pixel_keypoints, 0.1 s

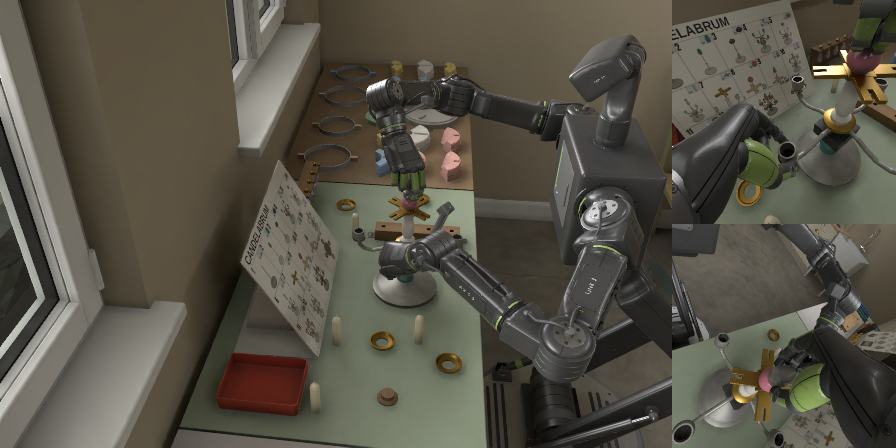R 165 -74 1543, 1 81 58, 40 53 -75, 23, tips 14 27 125, 24 66 126, 6 65 126, -10 40 65, -21 39 59. L 154 96 1517, 25 43 87, 89 25 -37, 11, tips 15 -29 124, 15 -66 125, 7 -45 63, -10 -43 56, -22 -42 51. Base. Camera 1106, -2 -82 -57

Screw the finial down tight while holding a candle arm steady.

R574380502572445498572454504t502515496i499492498m500493497r500500498l501500497 L558530500572564501563561499t500492498i501509498m500500500r500500500l500500500 B500500500
